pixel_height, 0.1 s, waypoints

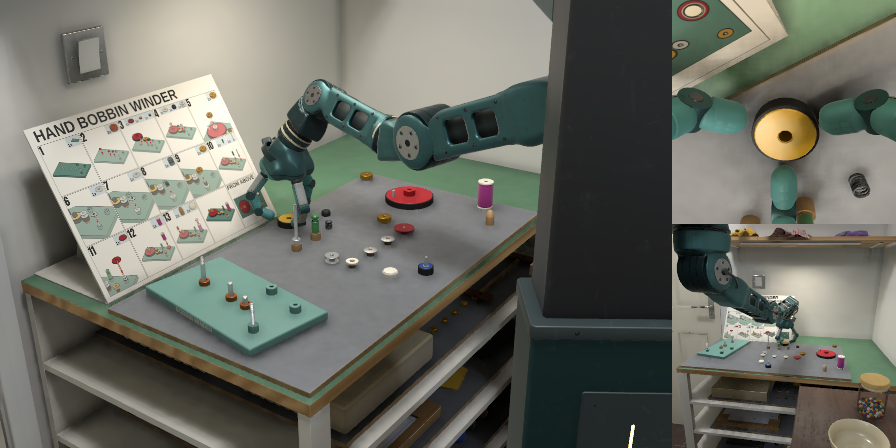R -103 644 1481, -2 100 3, 100 2 -6, 49, tips 0 -34 138, 28 16 138, -28 16 138. Base. Camera 664, -1 40 91, 100 2 0

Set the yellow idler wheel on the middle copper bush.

R288223010500500500501t500500500i501500500m499500500 B500500500
